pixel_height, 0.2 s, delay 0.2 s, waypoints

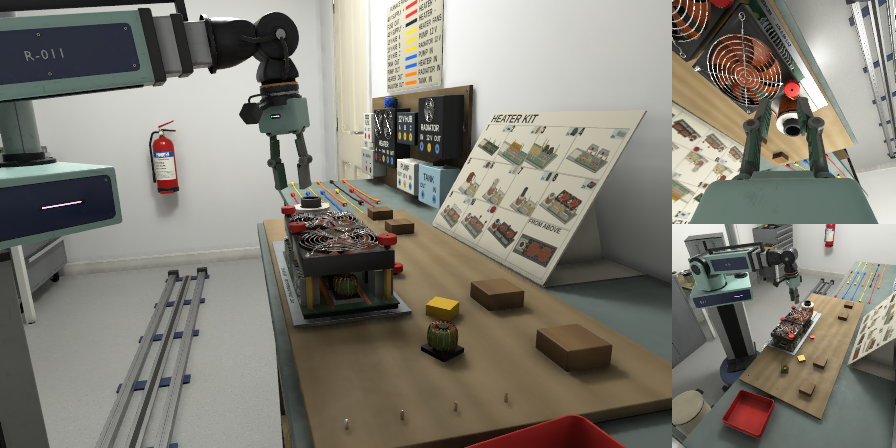R -78 110 776, 8 100 3, -92 6 37, 34. Base. Camera 276, -1 24 97, 100 3 0

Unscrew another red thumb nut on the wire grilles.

R287202127498562510500 B500499500
